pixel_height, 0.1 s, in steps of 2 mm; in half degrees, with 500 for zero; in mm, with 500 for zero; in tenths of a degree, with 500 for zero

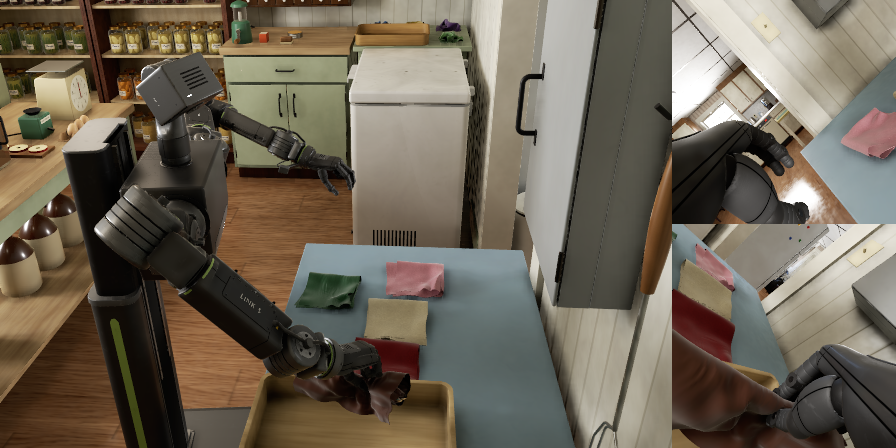R 33 779 871, 34 94 6, 71 -30 63, 0, tips 12 31 105, 21 39 105, 5 41 105, -8 36 47, -18 35 43. L -3 749 1605, 47 87 -16, -83 50 26, 34, tips 12 -16 104, 20 -62 106, 5 -63 105, -8 -34 55, -18 -33 50. Base. Camera 1675, -1 47 88, 100 3 0

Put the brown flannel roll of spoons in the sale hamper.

R366385445506479496500t504530486i494488494m498488492r500499500l501499500 L342187463500500500501t500500500i500499500m500500500r500500500l501501500 B500500500
